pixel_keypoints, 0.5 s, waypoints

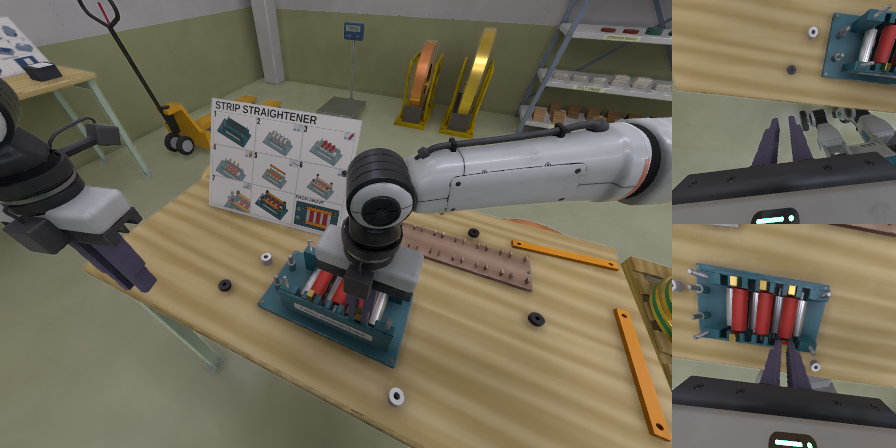R 40 147 435, 0 70 71, 92 29 -28, 10. L -302 86 390, 0 70 71, 99 11 -12, 18. Base. Camera 517, 0 -70 -72

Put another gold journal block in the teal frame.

R528573521511625521533639514 B500500500
